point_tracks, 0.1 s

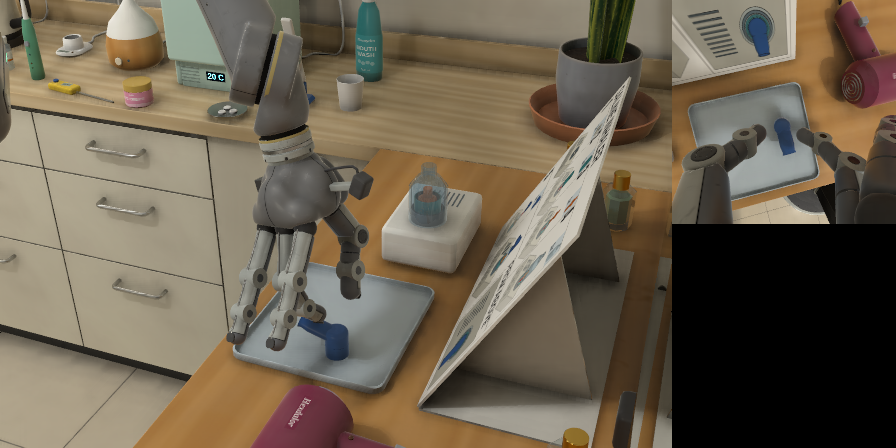R -7 86 1037, 25 92 29, -63 38 -68, 40, tips 0 -36 176, 30 122 159, 0 27 177, -30 125 157. Camera 690, -3 -86 -51
0: (302.4, 201.2, 1.002)
1: (344.7, 284.3, 1.057)
2: (312.9, 306.3, 1.016)
3: (0.000, -0.036, 0.176)
4: (0.030, 0.122, 0.159)
5: (0.000, 0.027, 0.177)
6: (-0.030, 0.125, 0.157)

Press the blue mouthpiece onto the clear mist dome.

0: (303.2, 205.5, 1.005)
1: (343.7, 289.2, 1.057)
2: (315.5, 309.0, 1.021)
3: (0.000, -0.032, 0.175)
4: (0.030, 0.125, 0.157)
6: (-0.030, 0.124, 0.157)
